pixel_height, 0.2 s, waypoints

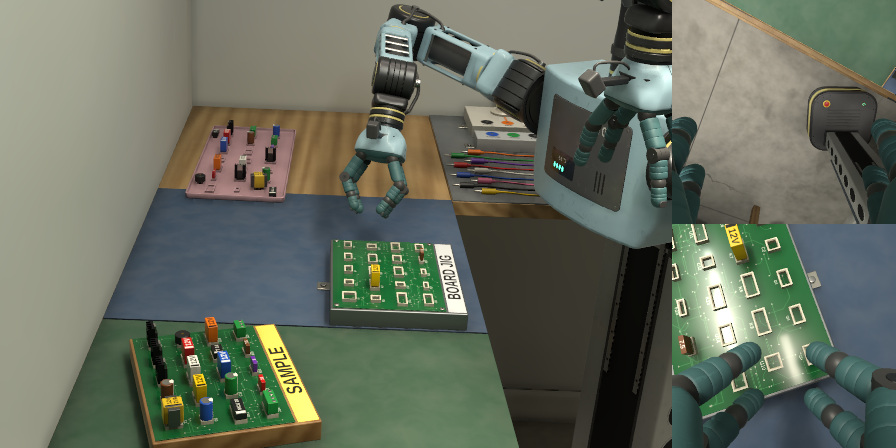R 87 656 1563, -15 86 -49, -95 0 30, 29, tips 19 -23 131, 19 22 131, -19 22 131, -19 -22 131. L 355 401 1084, 0 100 0, -44 0 90, 112, tips 19 66 131, 19 -66 131, -19 -66 131, -19 66 131. Base. Camera 755, 2 40 91, 100 -5 0

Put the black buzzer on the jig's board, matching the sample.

R338193098501523500501t500500500i500501500m500501500r500500500 L630172355 B500500500
